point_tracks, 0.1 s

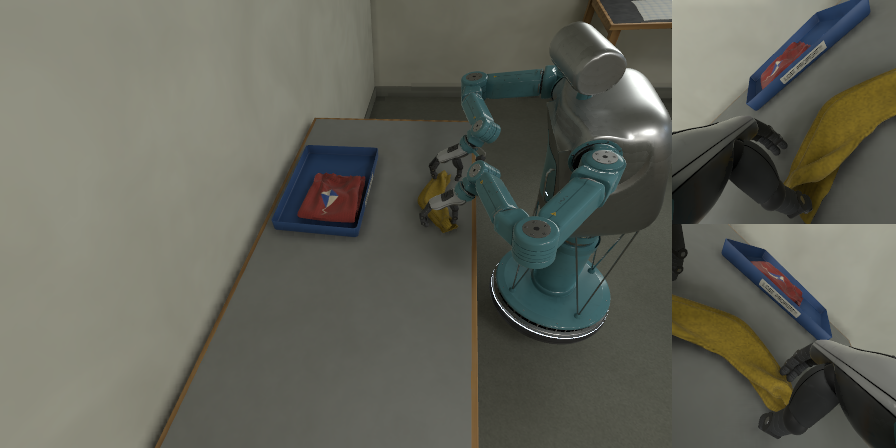R 395 -171 1404, 12 69 72, -93 -17 32, 61, tips 15 9 124, 21 85 125, 4 84 125. L 335 -11 1261, 12 69 72, 99 -3 -13, 71, tips 15 -4 125, 21 -90 125, 4 -90 125. Base. Camera 962, -12 -69 -72
0: (448.0, 147.9, 1.318)
1: (456.5, 177.0, 1.391)
2: (433.6, 174.0, 1.417)
3: (0.015, 0.009, 0.124)
4: (0.021, 0.085, 0.125)
5: (0.004, 0.084, 0.125)
10: (441.6, 192.1, 1.175)
11: (453.4, 219.2, 1.255)
12: (424.4, 220.2, 1.267)
13: (0.015, -0.004, 0.125)
14: (0.021, -0.090, 0.125)
15: (0.004, -0.090, 0.125)
base: (0.000, 0.000, 0.000)

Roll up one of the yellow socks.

0: (448.0, 147.4, 1.316)
1: (456.6, 176.5, 1.389)
2: (433.6, 173.5, 1.415)
10: (441.9, 191.5, 1.173)
11: (453.6, 218.7, 1.253)
12: (424.6, 219.7, 1.265)
14: (0.021, -0.090, 0.126)
